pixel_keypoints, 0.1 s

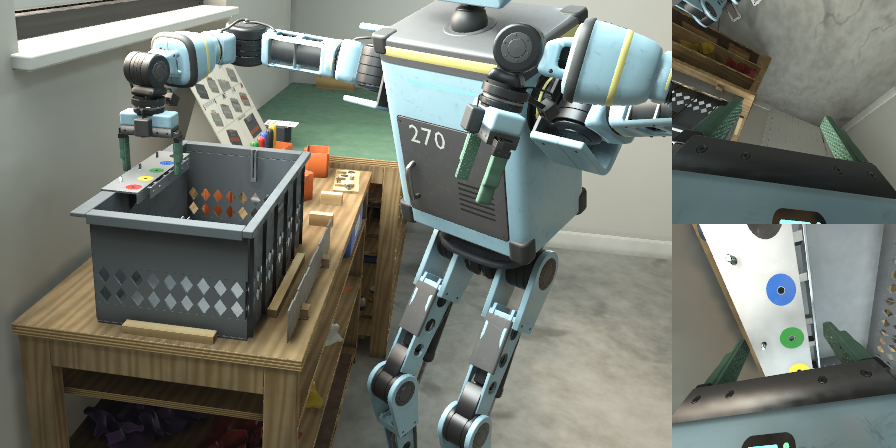R -396 -123 1542, -4 93 36, 99 9 -12, 104. L 210 -62 1091, -26 91 33, 9 36 -93, 110. Base. Camera 703, 5 -93 -36

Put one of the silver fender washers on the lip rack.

R313319495288398495344404495 L662325500 B500500500
